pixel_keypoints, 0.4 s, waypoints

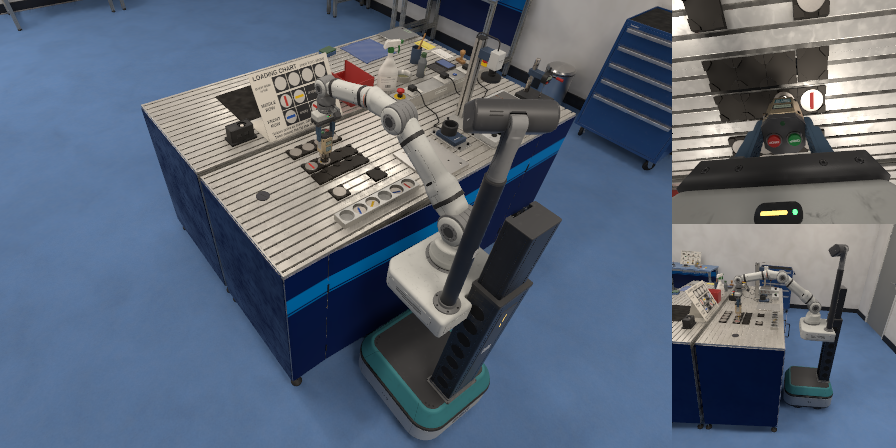R -44 -365 1775, -3 70 72, -80 41 -43, 54. Base. Camera 2071, 3 -69 -72

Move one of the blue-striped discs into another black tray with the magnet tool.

R506323468511360466497365474 B500500500
